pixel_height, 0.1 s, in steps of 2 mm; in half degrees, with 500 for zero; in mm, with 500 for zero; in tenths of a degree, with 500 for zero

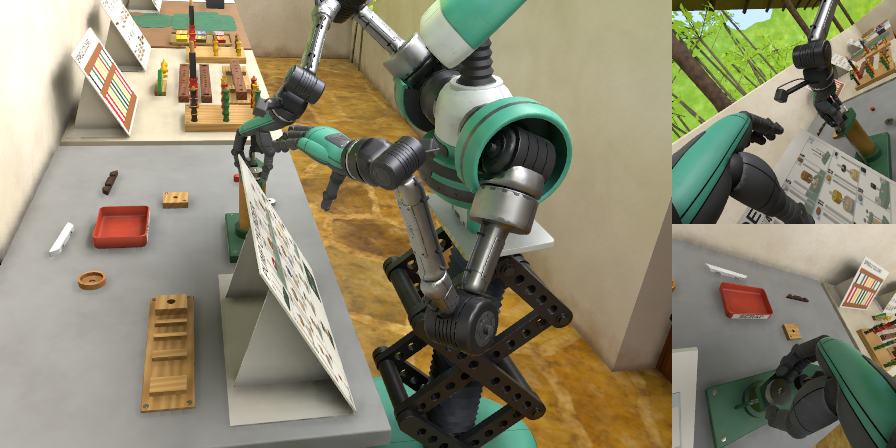R -132 524 1229, 1 100 -1, -83 1 56, 36, tips 15 21 124, 23 73 125, 7 72 125, -10 40 66, -22 39 60. L -16 419 979, -40 80 45, 54 60 -59, 96, tips 15 12 123, 21 -106 124, 4 -106 125, -13 -107 122, -28 -104 102. Base. Camera 1536, 3 46 89, 100 -7 0

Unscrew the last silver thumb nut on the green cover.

R254169506500498500498t500502500i500499500m500499500r500501500l501500499 L308173559 B500500500
